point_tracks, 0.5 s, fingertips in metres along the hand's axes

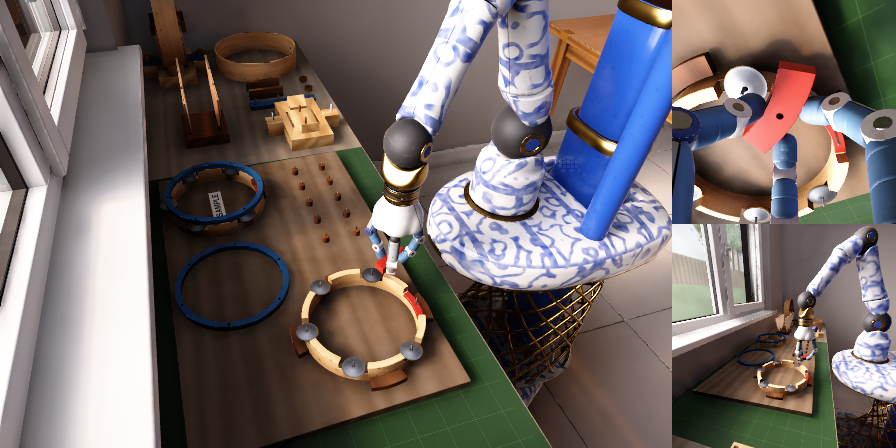R 104 65 920, -2 75 66, 77 44 -47, 25, tips 0 -22 147, 17 10 146, -17 10 146. Base. Camera 758, 1 -75 -67
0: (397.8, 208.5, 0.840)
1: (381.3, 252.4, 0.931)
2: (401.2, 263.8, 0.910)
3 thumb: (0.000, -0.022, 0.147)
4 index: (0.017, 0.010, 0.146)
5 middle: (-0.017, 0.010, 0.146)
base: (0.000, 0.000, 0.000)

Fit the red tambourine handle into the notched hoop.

0: (414.4, 220.1, 0.818)
1: (397.7, 268.8, 0.900)
2: (414.5, 271.1, 0.896)
3 thumb: (0.000, -0.018, 0.145)
4 index: (0.016, 0.008, 0.145)
5 middle: (-0.015, 0.007, 0.145)
